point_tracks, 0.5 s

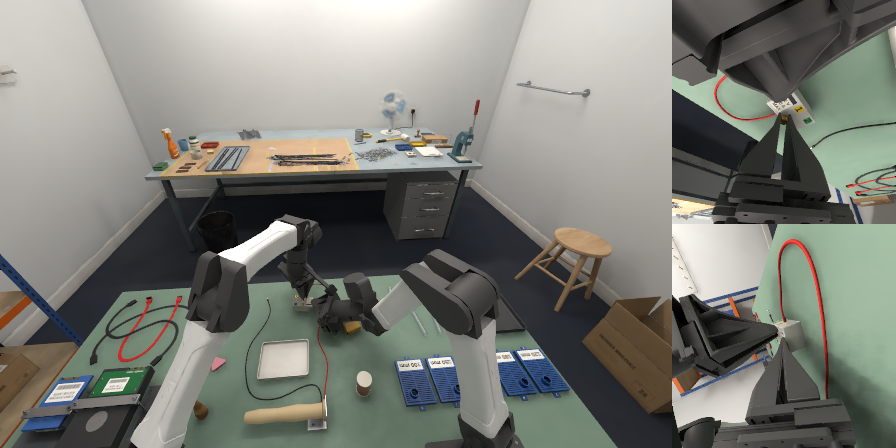R -66 234 781, -88 20 43, 40 81 43, 0. L -97 222 788, -12 75 65, -73 37 -57, 9. Camera 664, 0 -83 -56
0: (348.9, 297.0, 0.729)
1: (311.9, 297.8, 0.777)
2: (314.8, 302.3, 0.786)
10: (305.1, 270.5, 0.711)
11: (299.6, 297.8, 0.780)
12: (307.1, 292.7, 0.797)

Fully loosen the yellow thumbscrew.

0: (348.9, 297.0, 0.729)
1: (311.9, 297.8, 0.777)
2: (314.8, 302.3, 0.785)
10: (305.8, 269.9, 0.712)
11: (298.2, 299.3, 0.775)
12: (308.8, 290.9, 0.802)
